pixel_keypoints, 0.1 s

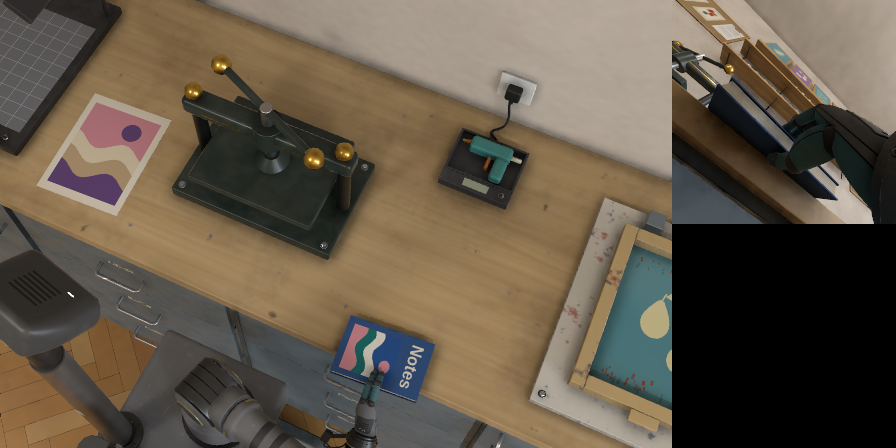R 84 322 1823, 34 -80 50, 4 -51 -86, 18, tips 13 26 105, 18 57 105, 4 57 105. Camera 2645, 1 -44 -90

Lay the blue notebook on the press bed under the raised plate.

R520806500538730496540725504t502524490i499483495m500490497
